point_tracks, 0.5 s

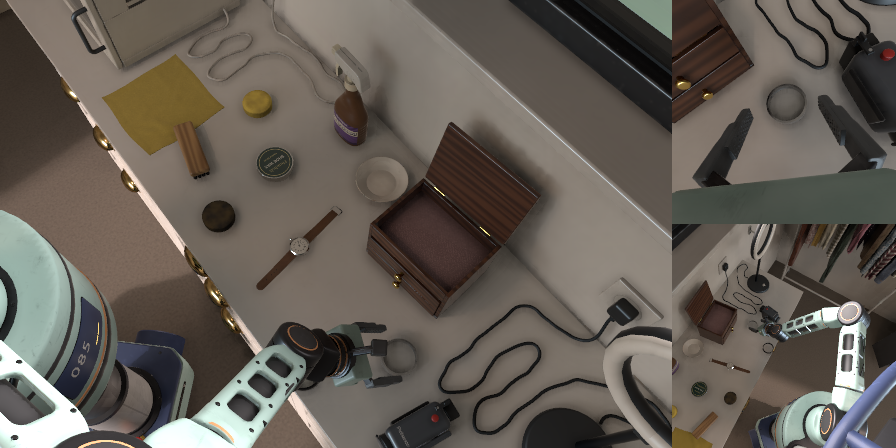R 88 224 1005, 67 14 73, 26 87 -41, 80. Camera 1066, 1 -43 -90
0: (339.8, 354.3, 0.917)
1: (377.4, 325.5, 1.025)
2: (394.6, 381.5, 0.984)

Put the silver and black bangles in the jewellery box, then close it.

0: (352.0, 356.9, 0.966)
1: (389.2, 328.0, 1.071)
2: (406.1, 381.6, 1.030)
